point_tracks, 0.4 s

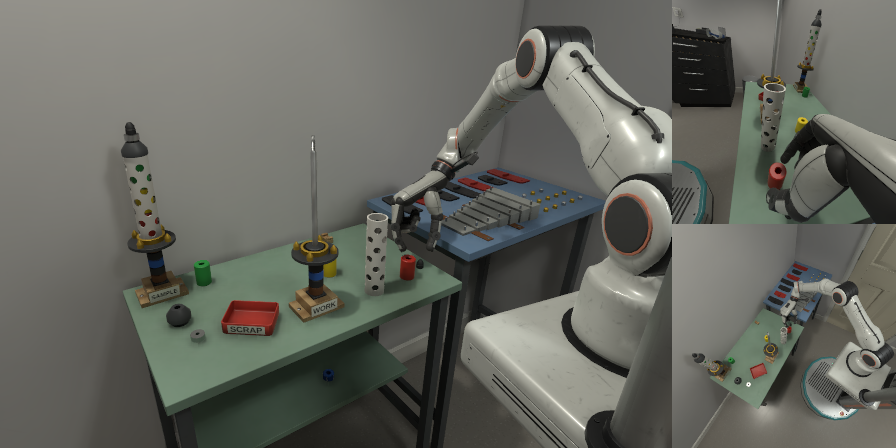R 204 52 1123, 2 100 1, -100 2 -6, 30, tips 22 30 177, 22 101 178, 9 62 105, -14 57 94, -30 56 84. Base. Camera 1330, 0 -91 -42
0: (413.8, 196.2, 1.122)
1: (424.4, 242.9, 1.124)
2: (405.1, 243.4, 1.121)
3: (0.022, 0.030, 0.177)
4: (0.022, 0.101, 0.178)
5: (0.009, 0.062, 0.105)
6: (-0.014, 0.057, 0.094)
7: (-0.030, 0.056, 0.084)
base: (0.000, 0.000, 0.000)

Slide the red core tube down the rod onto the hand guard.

0: (412.8, 197.5, 1.122)
1: (423.7, 244.2, 1.125)
2: (404.3, 244.8, 1.122)
4: (0.022, 0.102, 0.177)
5: (0.009, 0.061, 0.106)
6: (-0.015, 0.057, 0.094)
